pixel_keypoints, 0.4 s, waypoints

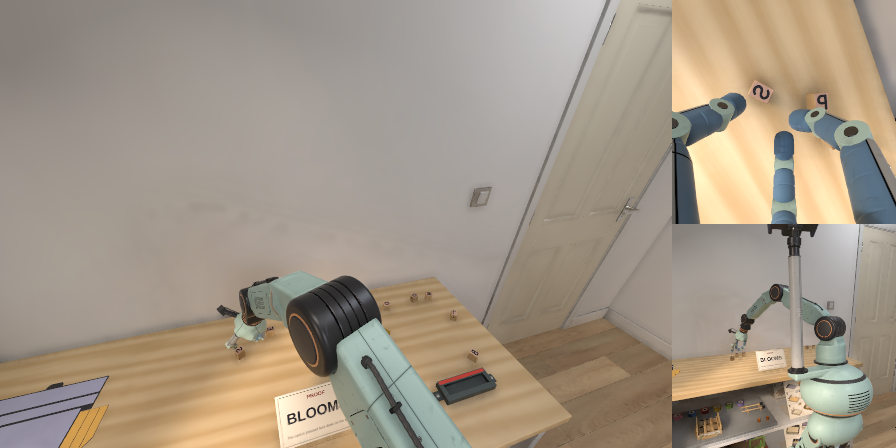R -285 360 778, -34 67 66, 63 -35 69, 31, tips 0 -44 147, 12 7 147, -12 7 147. Base. Camera 1566, 0 -89 -45

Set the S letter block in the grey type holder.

R411661545402688544413675535t500500500i500500500m500500500
